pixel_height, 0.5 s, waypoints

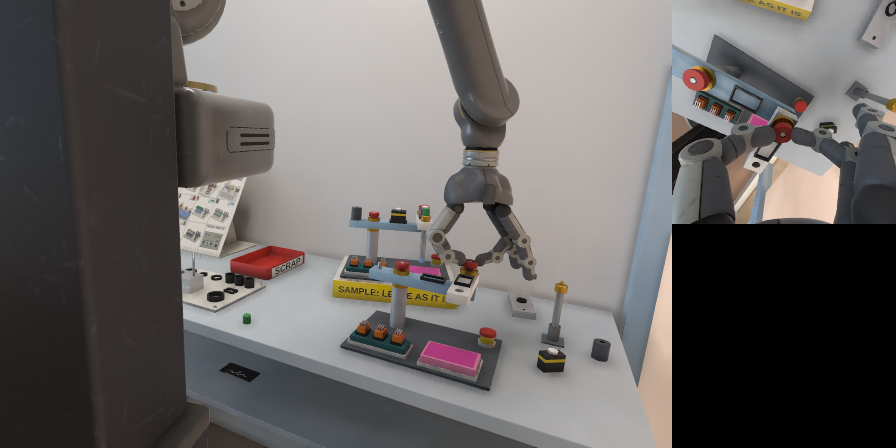R 254 223 728, 2 100 0, 100 -2 2, 18, tips 0 -23 157, 30 98 175, 0 19 159, -30 94 176. Base. Camera 385, 1 21 98, 100 -4 0

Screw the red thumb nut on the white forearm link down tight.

R470264161500626500485t500507497i500501500m500491496r500500500 B500500500
